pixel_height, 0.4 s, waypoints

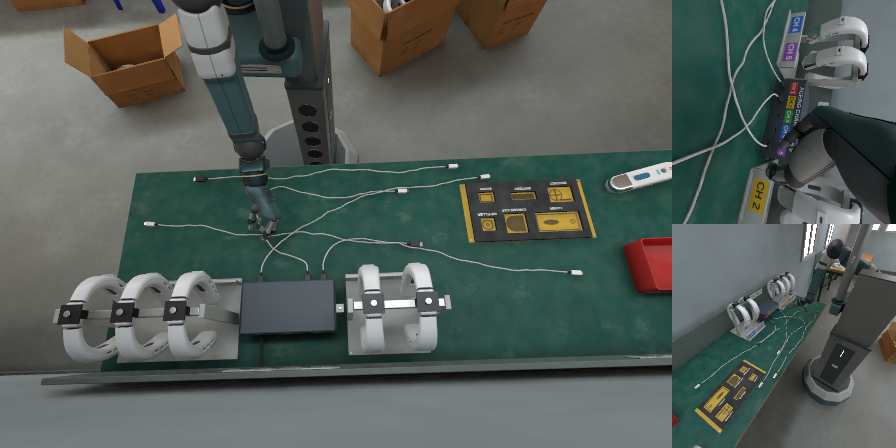R -244 892 292, -47 70 -54, 75 0 -66, 17, tips 15 25 124, 15 69 126, 6 44 74. Base. Camera 989, -3 94 33, 100 3 0

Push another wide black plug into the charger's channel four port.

R257231097500500500500t500500500i500500500m500500500 B418505420
